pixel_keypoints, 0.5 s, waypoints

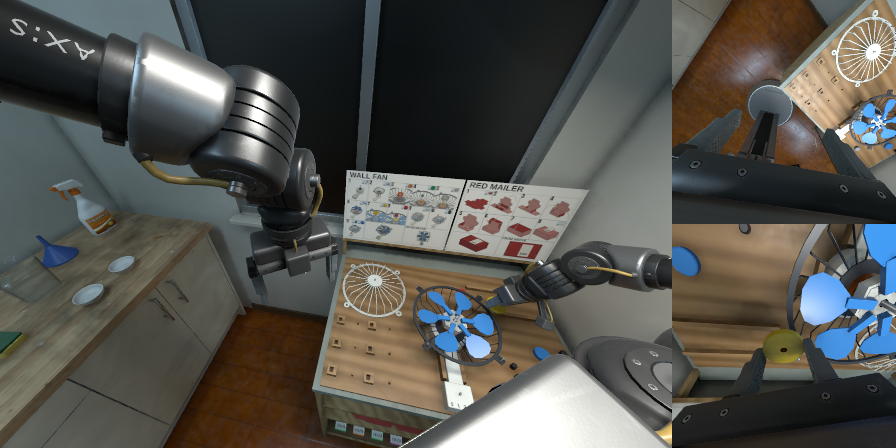R 502 243 692, -4 56 83, -99 10 -11, 51. L -67 106 401, 0 78 63, 93 -23 29, 110. Base. Head -22 39. Camera 1637, 0 -78 -63

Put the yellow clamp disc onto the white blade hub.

R658605434640620448622628437 L454512500496571500425604500 B500500500
